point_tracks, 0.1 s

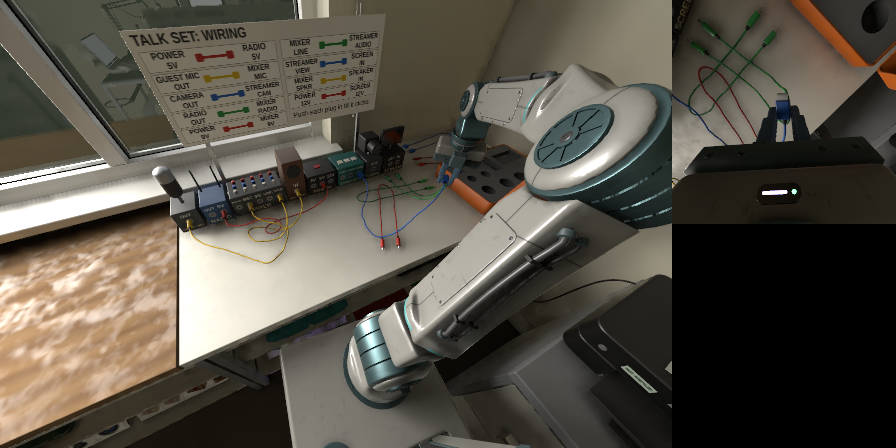R 322 -131 657, 5 57 82, 93 28 -25, 19. Base. Camera 548, 0 -66 -75
0: (461.9, 142.7, 0.559)
1: (437.9, 176.7, 0.662)
2: (451.8, 179.7, 0.652)
base: (0.000, 0.000, 0.000)

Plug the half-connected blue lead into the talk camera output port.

0: (462.4, 119.1, 0.537)
1: (439.2, 157.4, 0.641)
2: (450.1, 159.6, 0.634)
